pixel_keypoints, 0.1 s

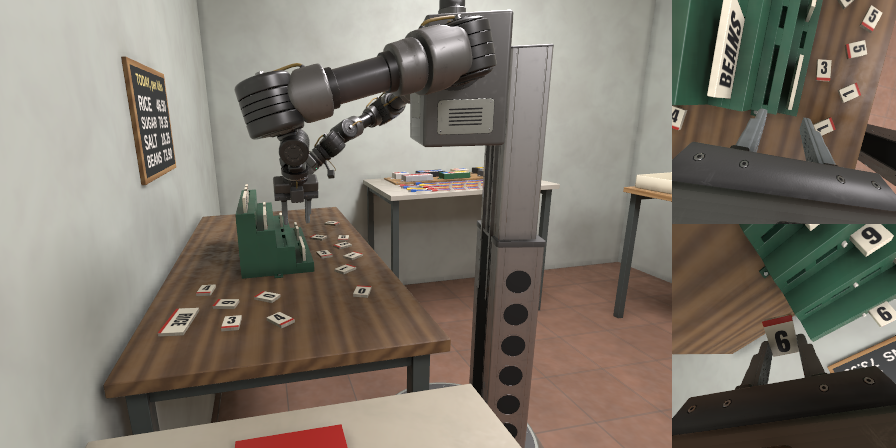R -168 -150 1491, -75 66 4, -6 0 -100, 35. L -106 -15 1103, -3 82 57, 98 -8 16, 47. Base. Camera 419, -4 -97 -25

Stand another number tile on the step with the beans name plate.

R475409474447436467447437474 L459432500 B500500500
